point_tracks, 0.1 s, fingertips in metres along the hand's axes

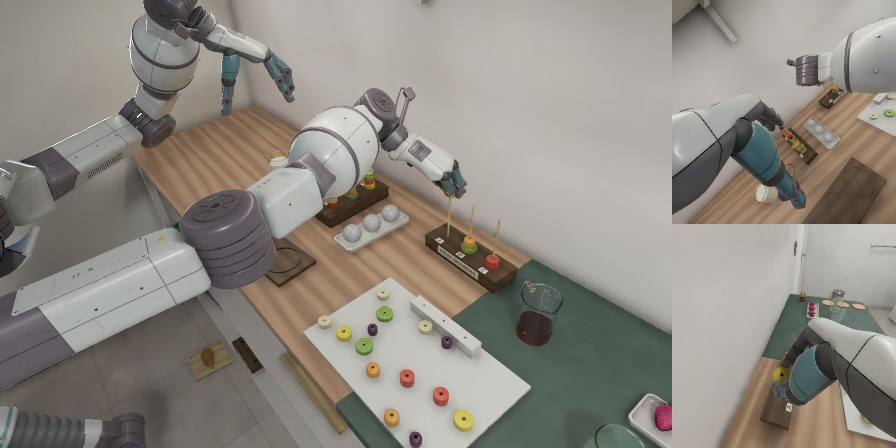R 259 -81 1012, 49 51 71, 54 46 -71, 13, tips 24 34 153, 23 80 155, 9 57 78. L -175 -275 990, 11 79 60, -94 28 -19, 119, tips 21 14 152, 30 -130 154, 6 -130 154. Base. Camera 756, -11 -79 -60
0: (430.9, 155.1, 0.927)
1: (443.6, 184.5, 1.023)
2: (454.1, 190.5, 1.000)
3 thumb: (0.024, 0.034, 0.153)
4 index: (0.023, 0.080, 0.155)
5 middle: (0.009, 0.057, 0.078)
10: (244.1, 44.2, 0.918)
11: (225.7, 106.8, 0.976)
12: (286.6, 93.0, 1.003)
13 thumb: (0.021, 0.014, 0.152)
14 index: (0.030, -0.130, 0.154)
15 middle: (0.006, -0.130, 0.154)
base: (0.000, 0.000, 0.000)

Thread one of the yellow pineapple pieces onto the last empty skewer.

0: (431.1, 157.5, 0.931)
1: (445.7, 187.9, 1.023)
2: (452.0, 191.4, 1.008)
3 thumb: (0.023, 0.052, 0.149)
4 index: (0.026, 0.063, 0.150)
5 middle: (0.009, 0.056, 0.079)
10: (244.8, 44.4, 0.918)
11: (226.3, 107.0, 0.977)
12: (287.1, 93.2, 1.004)
